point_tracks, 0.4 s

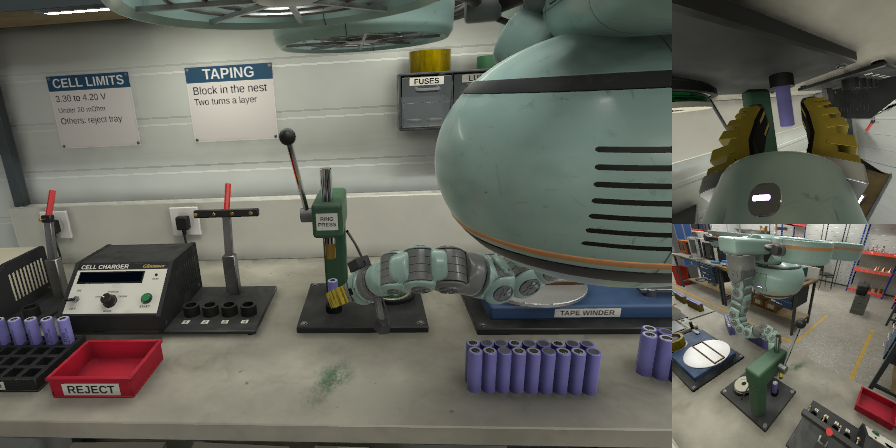R 22 151 947, -46 34 82, -81 21 -55, 38. Camera 1410, -5 -96 -29
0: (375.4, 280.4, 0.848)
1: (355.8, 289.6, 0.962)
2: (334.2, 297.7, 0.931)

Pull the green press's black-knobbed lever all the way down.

0: (384.9, 282.7, 0.825)
1: (363.7, 291.9, 0.939)
2: (342.3, 300.1, 0.909)
